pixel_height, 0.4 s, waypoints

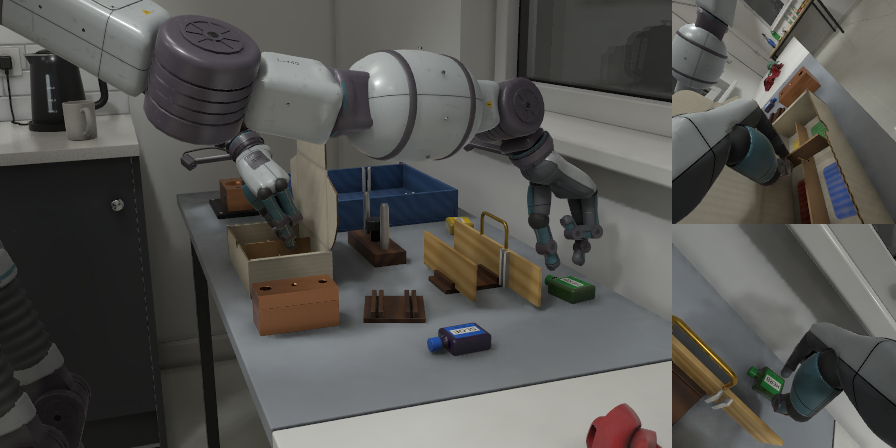R 341 369 1099, 6 98 -19, 90 4 44, 16, tips 21 33 153, 23 84 155, 9 54 93. L -92 379 1255, 37 93 -5, -40 20 90, 0, tips 22 -50 152, 25 -67 154, 9 -55 79. Base. Camera 440, -1 27 96, 100 3 0

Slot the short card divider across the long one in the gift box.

R565253071500500500501t500501500i500499500m500500499 L288252035500500500500t502488496i502512495m500500500 B500500500
